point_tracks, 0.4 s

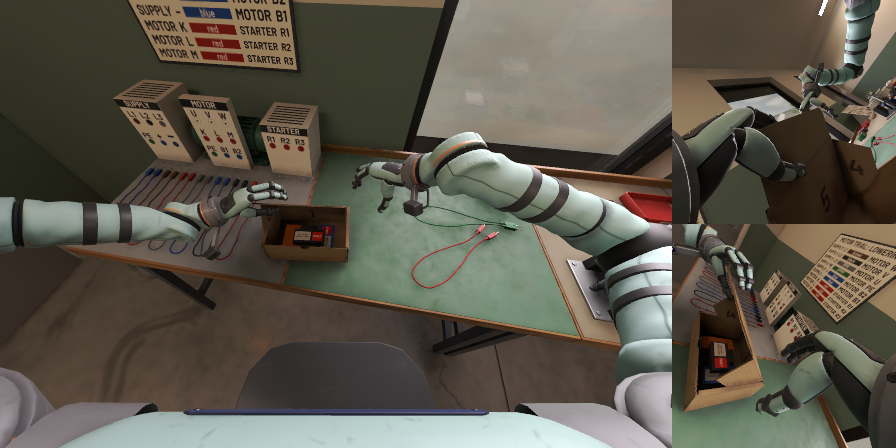R 72 -62 495, -22 50 84, -64 -72 26, 65, tips 12 0 104, 18 78 105, 3 78 105. L -128 -45 496, 81 0 58, -49 55 68, 41, tips 12 -13 105, 18 -66 105, 3 -66 105. Base. Head 0 50. Camera 1434, 0 -59 -80
0: (391.3, 154.0, 0.395)
1: (381.2, 208.7, 0.484)
2: (354.9, 182.1, 0.506)
3: (0.012, 0.000, 0.104)
4: (0.018, 0.078, 0.105)
5: (0.003, 0.078, 0.105)
10: (216.6, 199.5, 0.426)
11: (273.2, 210.8, 0.517)
12: (281.8, 193.8, 0.476)
13: (0.012, -0.013, 0.105)
14: (0.018, -0.066, 0.105)
15: (0.003, -0.066, 0.105)
base: (0.000, 0.000, 0.000)
head: (0.001, 0.874)

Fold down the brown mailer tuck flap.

0: (391.2, 154.8, 0.393)
1: (381.6, 210.1, 0.482)
2: (354.2, 182.2, 0.505)
3: (0.012, -0.002, 0.104)
4: (0.018, 0.080, 0.105)
5: (0.003, 0.081, 0.105)
10: (216.8, 211.5, 0.428)
11: (273.2, 209.0, 0.518)
12: (281.2, 204.4, 0.476)
13: (0.013, -0.015, 0.105)
14: (0.018, -0.065, 0.105)
15: (0.003, -0.065, 0.105)
base: (0.000, 0.000, -0.001)
